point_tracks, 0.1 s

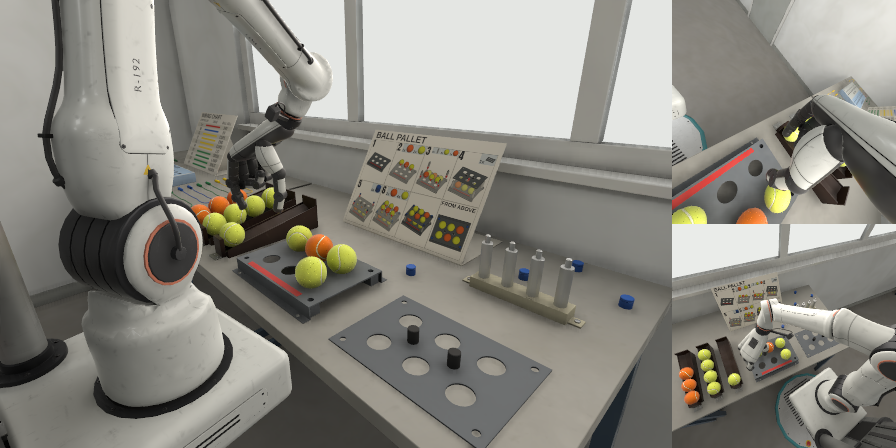R -173 -47 867, 6 93 36, -92 -8 38, 47, tips 21 19 176, 21 114 178, 9 62 105, -14 57 94, -31 55 84. Base. Camera 436, -4 -93 -37
0: (250.9, 148.9, 0.824)
1: (271.0, 203.1, 0.854)
2: (245.8, 201.2, 0.879)
3: (0.021, 0.019, 0.176)
4: (0.021, 0.114, 0.178)
5: (0.009, 0.062, 0.105)
6: (-0.014, 0.057, 0.094)
7: (-0.031, 0.055, 0.084)
base: (0.000, 0.000, 0.000)

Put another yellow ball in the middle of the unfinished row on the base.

0: (237.7, 143.6, 0.857)
1: (257.1, 196.1, 0.888)
2: (233.6, 193.9, 0.915)
7: (-0.030, 0.056, 0.084)
